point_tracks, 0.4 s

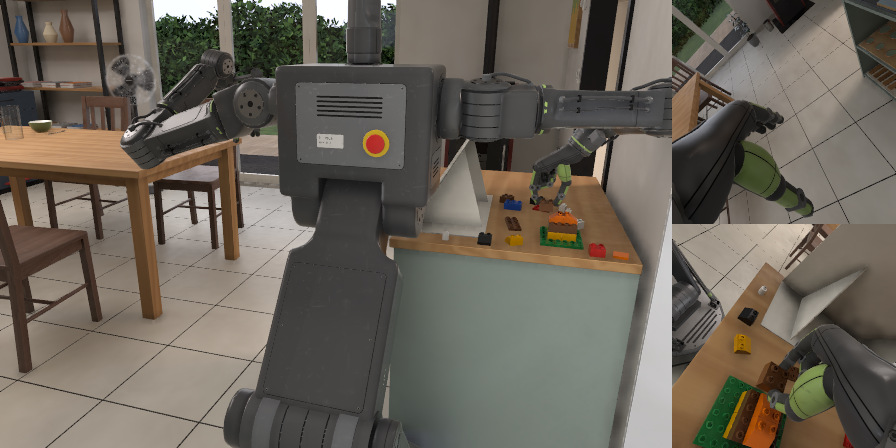R 507 -57 1314, 0 95 31, -93 -11 35, 15, tips 15 26 124, 15 66 125, 7 45 63, -10 41 56, -22 41 51. L -251 -248 1530, 0 95 31, -32 29 -90, 96, tips 15 12 123, 21 -106 124, 4 -106 125, -13 -107 122, -28 -104 102. Base. Camera 1265, 0 -95 -31
0: (551.8, 149.8, 1.277)
1: (553.5, 199.9, 1.308)
2: (538.0, 198.5, 1.320)
3: (0.015, 0.026, 0.124)
4: (0.015, 0.066, 0.125)
5: (0.007, 0.045, 0.063)
6: (-0.010, 0.041, 0.056)
7: (-0.022, 0.041, 0.051)
10: (242.9, 90.4, 1.493)
11: (235.3, 137.6, 1.477)
12: (254.7, 131.4, 1.582)
13: (0.015, 0.012, 0.123)
14: (0.021, -0.106, 0.124)
15: (0.004, -0.106, 0.125)
16: (-0.013, -0.107, 0.122)
17: (-0.028, -0.104, 0.102)
base: (0.000, 0.000, 0.000)

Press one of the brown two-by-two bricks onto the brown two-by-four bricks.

0: (570.3, 151.7, 1.257)
1: (568.5, 202.3, 1.291)
2: (559.2, 201.6, 1.297)
3: (0.017, 0.047, 0.117)
4: (0.018, 0.045, 0.118)
5: (0.007, 0.045, 0.062)
6: (-0.010, 0.043, 0.056)
7: (-0.022, 0.042, 0.051)
10: (243.1, 90.4, 1.492)
11: (235.4, 137.5, 1.477)
12: (254.8, 131.4, 1.582)
